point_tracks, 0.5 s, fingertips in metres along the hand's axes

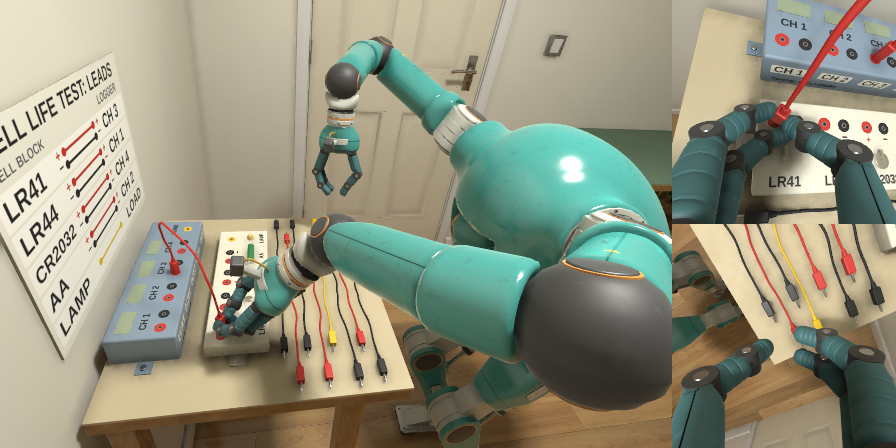R 0 -83 863, -6 90 44, -96 -17 21, 18, tips 0 -18 145, 12 17 146, -12 16 146. L -170 148 586, -73 54 42, -13 -71 69, 0, tips 0 7 143, 12 -14 147, -12 1 144. Base. Camera 526, 8 -83 -55
0: (338.5, 135.7, 0.811)
1: (343.0, 188.4, 0.859)
2: (327.4, 186.1, 0.867)
3 thumb: (0.000, -0.018, 0.145)
4 index: (0.012, 0.017, 0.146)
5 middle: (-0.012, 0.016, 0.146)
10: (278.0, 280.4, 0.536)
11: (227.8, 310.7, 0.593)
12: (226.8, 321.9, 0.579)
13 thumb: (0.000, 0.007, 0.143)
14 index: (0.012, -0.014, 0.147)
15 middle: (-0.012, 0.001, 0.144)
base: (0.000, 0.000, 0.000)

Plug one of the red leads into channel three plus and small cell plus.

0: (338.6, 135.7, 0.811)
1: (343.1, 188.4, 0.859)
2: (327.4, 186.1, 0.867)
10: (277.3, 288.6, 0.544)
11: (227.9, 317.8, 0.601)
12: (227.0, 329.0, 0.587)
13 thumb: (0.000, -0.007, 0.136)
14 index: (0.012, 0.001, 0.141)
15 middle: (-0.012, 0.010, 0.140)
